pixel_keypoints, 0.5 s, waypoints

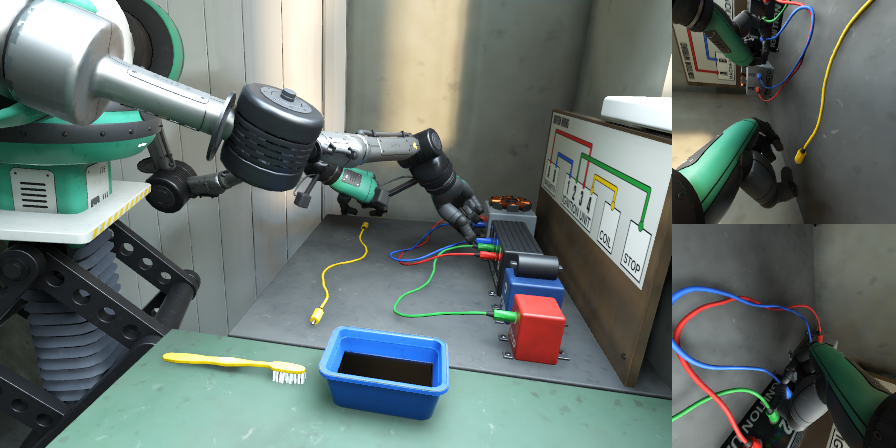R 263 35 821, 60 79 -11, 20 -1 98, 0, tips 21 36 107, 19 51 107, 7 45 63, -10 42 56, -22 41 51. L 64 -21 1000, 17 53 83, -96 -9 25, 14, tips 17 -26 106, 17 -67 108, 7 -43 74, -10 -40 66, -22 -39 60. Base. Camera 329, 1 -95 -32

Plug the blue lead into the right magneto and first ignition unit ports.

R603453497645529495643528495t501524483i505480485m500500500r499502499l500500500 L521438500521484500535487500t500500500i500499500m500500500r500500499l500500500 B500500500
